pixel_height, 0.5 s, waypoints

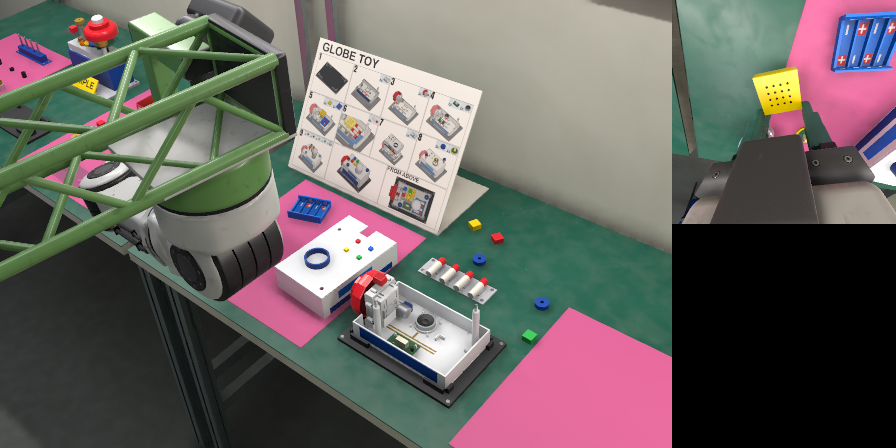R -274 1017 1300, 0 100 1, 97 0 -24, 49. Base. Camera 1068, -5 64 77, 100 8 0

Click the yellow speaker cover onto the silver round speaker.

R299218119500522500495
